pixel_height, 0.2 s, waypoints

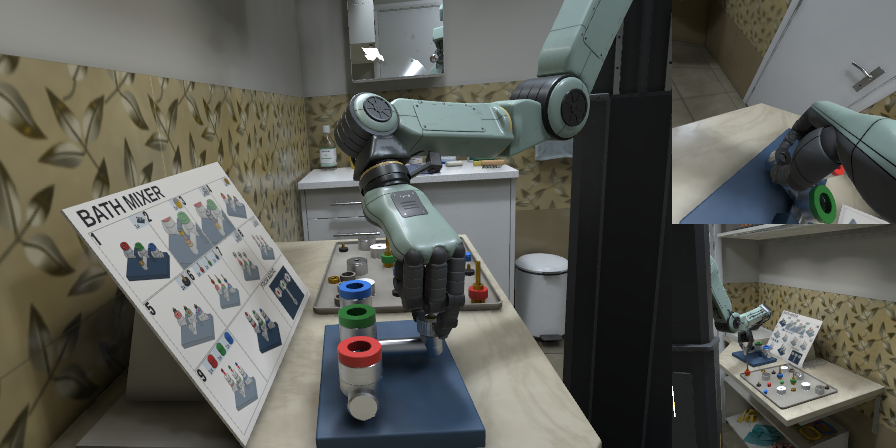R 99 252 535, 0 100 0, 34 0 -94, 15, tips 19 32 149, 21 79 150, 8 52 81, -14 49 73. Base. Camera 337, -2 23 97, 100 7 0

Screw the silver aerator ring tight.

R430316085500540500485t502509498i501491498m500500496r500501497
